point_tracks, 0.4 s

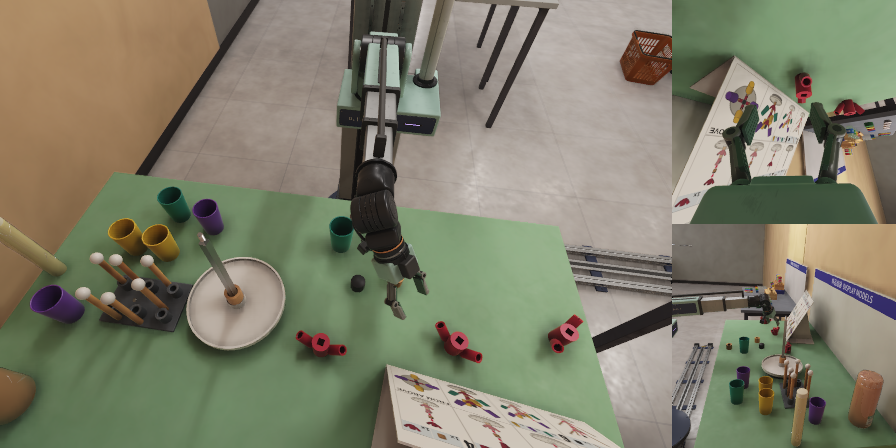R 159 163 707, 39 81 43, 72 -56 41, 67. Base. Camera 815, 2 -58 -82
0: (392.1, 256.5, 0.655)
1: (397.0, 313.8, 0.689)
2: (422.5, 286.8, 0.725)
base: (0.000, 0.000, 0.000)

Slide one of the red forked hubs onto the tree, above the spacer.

0: (442.2, 281.5, 0.655)
1: (444.0, 337.1, 0.691)
2: (466.6, 308.8, 0.727)
